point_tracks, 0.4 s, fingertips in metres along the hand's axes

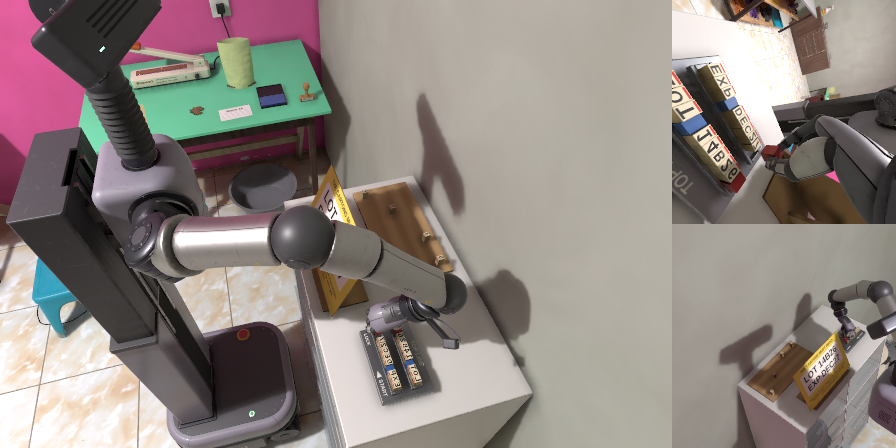R 88 211 906, -8 33 94, -96 21 -15, 4, tips 14 28 105, 13 52 105, 6 37 53, -8 36 47. Base. Camera 899, -2 -65 -76
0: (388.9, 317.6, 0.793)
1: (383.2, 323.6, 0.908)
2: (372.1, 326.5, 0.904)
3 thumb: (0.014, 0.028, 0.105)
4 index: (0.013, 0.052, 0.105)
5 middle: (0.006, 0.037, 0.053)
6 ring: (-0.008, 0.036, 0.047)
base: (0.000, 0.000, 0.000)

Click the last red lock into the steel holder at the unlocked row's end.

0: (388.5, 322.0, 0.805)
1: (382.3, 328.4, 0.919)
2: (373.2, 330.9, 0.916)
3 thumb: (0.015, 0.037, 0.102)
4 index: (0.015, 0.042, 0.102)
5 middle: (0.006, 0.038, 0.053)
